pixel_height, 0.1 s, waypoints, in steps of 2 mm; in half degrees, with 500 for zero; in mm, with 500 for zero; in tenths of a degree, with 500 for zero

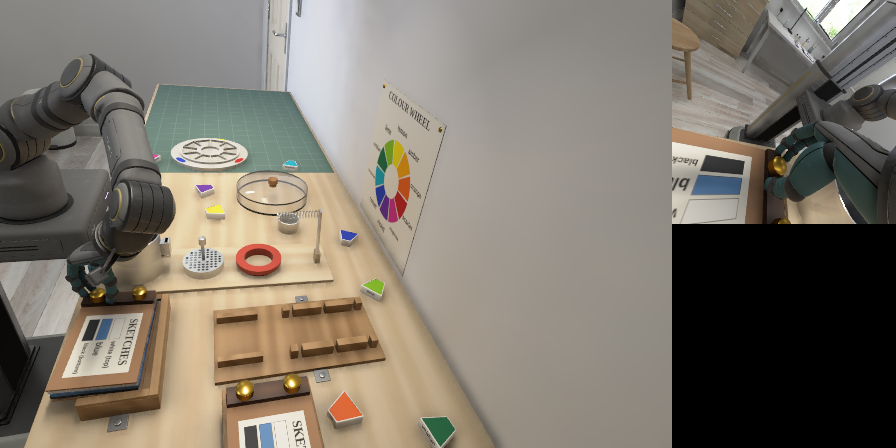R -316 476 461, 0 100 0, -93 0 36, 31, tips 11 18 104, 20 62 105, 5 62 105. Base. Camera 1350, 7 54 84, 99 -13 0

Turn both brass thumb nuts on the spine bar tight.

R097291438500413500499t502500500i500500500m500499501 B499501500
